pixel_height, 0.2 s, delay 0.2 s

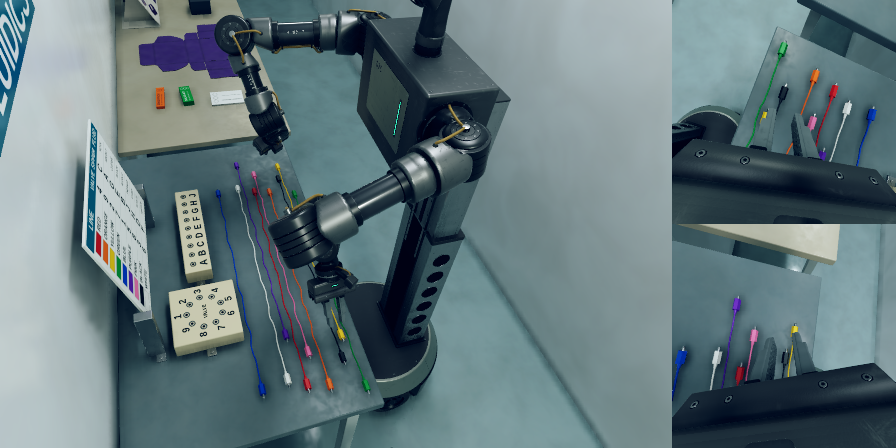R -152 1024 1297, -13 83 54, 76 -26 59, 23. L 79 1052 651, 19 86 -47, -90 -4 -44, 23. Base. Camera 1155, 5 73 68, 100 -8 0

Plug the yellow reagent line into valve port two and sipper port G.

R274154068500539536500 L338322061486514489500 B500500500
